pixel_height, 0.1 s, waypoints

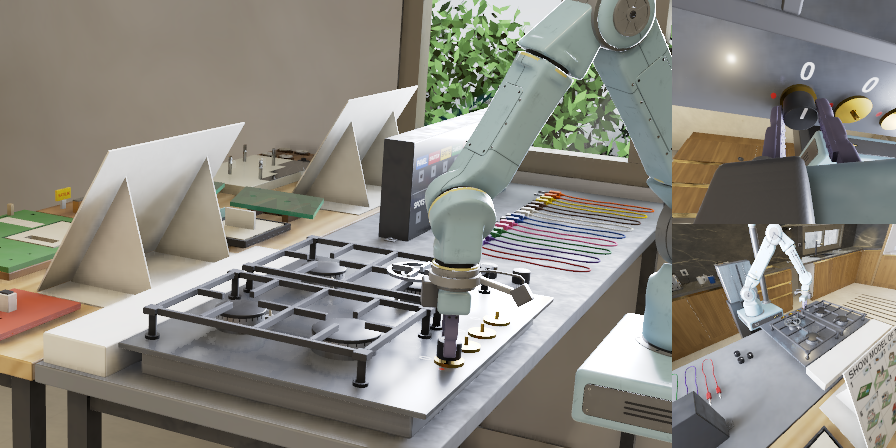R 180 508 1438, 0 100 1, 2 -1 100, 32. Base. Camera 585, 1 23 97, 100 -5 0

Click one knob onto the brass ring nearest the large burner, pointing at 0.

R448353066500500500468 B500500500
